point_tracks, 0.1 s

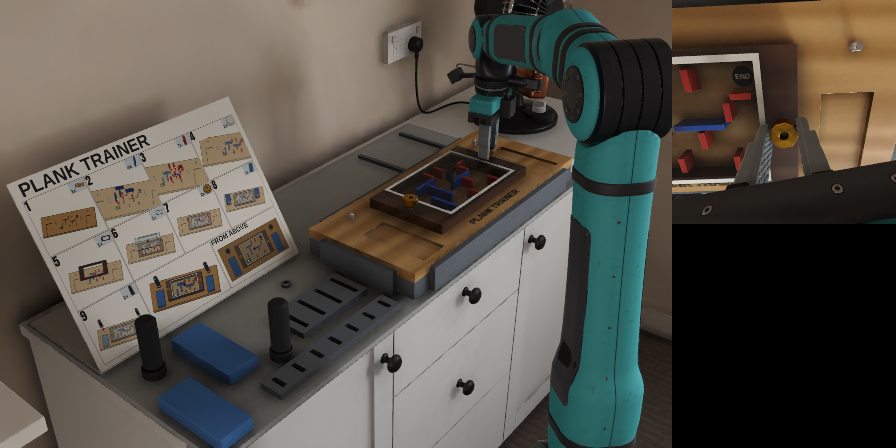R 298 -148 1604, 3 86 51, 50 -45 74, 26. Camera 792, -3 -86 -50
0: (490.6, 90.2, 1.542)
1: (481.9, 152.2, 1.586)
2: (490.5, 143.2, 1.621)

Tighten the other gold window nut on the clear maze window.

0: (490.4, 90.0, 1.543)
1: (481.8, 148.8, 1.599)
2: (490.1, 146.6, 1.607)
